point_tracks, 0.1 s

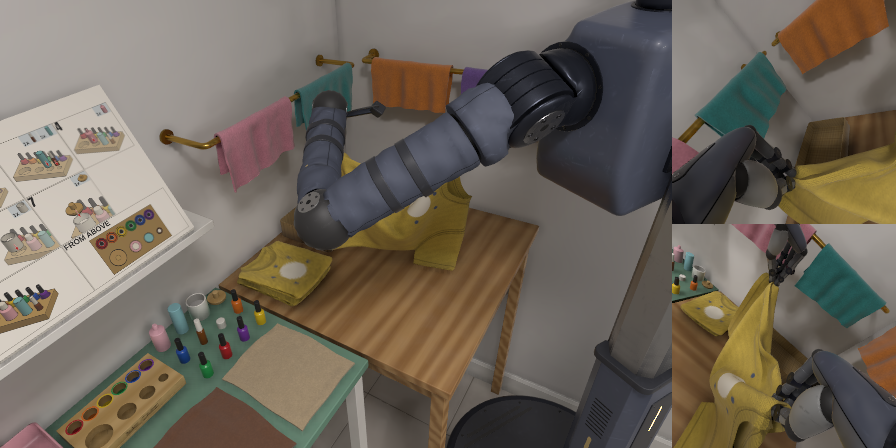R 262 -161 1177, 1 79 62, -88 -29 38, 0, tips 16 32 123, 21 47 124, 4 44 124, -13 47 121, -28 49 109. L 4 -178 1157, 6 67 74, 10 73 -68, 0, tips 15 -39 124, 22 -50 126, 4 -47 125, -12 -47 122, -27 -49 110. Base. Camera 858, -8 -81 -58
0: (445.9, 114.5, 1.103)
1: (443.2, 159.9, 1.173)
2: (435.5, 158.0, 1.181)
3: (0.016, 0.032, 0.123)
4: (0.021, 0.047, 0.124)
5: (0.004, 0.044, 0.124)
6: (-0.013, 0.047, 0.121)
7: (-0.028, 0.049, 0.109)
10: (333.4, 109.3, 1.069)
11: (336.9, 153.3, 1.150)
12: (336.0, 148.2, 1.164)
13: (0.015, -0.039, 0.124)
14: (0.022, -0.050, 0.126)
15: (0.004, -0.047, 0.125)
16: (-0.012, -0.047, 0.122)
17: (-0.027, -0.049, 0.110)
base: (0.000, 0.000, 0.000)

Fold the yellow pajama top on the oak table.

0: (444.0, 112.6, 1.105)
1: (441.4, 158.1, 1.175)
2: (433.7, 156.3, 1.183)
3: (0.021, 0.071, 0.103)
4: (0.018, 0.025, 0.112)
5: (0.005, 0.035, 0.119)
7: (-0.027, 0.049, 0.109)
10: (331.9, 108.3, 1.069)
11: (335.6, 152.5, 1.150)
12: (334.7, 147.5, 1.163)
13: (0.021, -0.079, 0.100)
14: (0.017, -0.024, 0.112)
15: (0.005, -0.035, 0.118)
17: (-0.028, -0.049, 0.110)
base: (0.000, 0.000, -0.001)
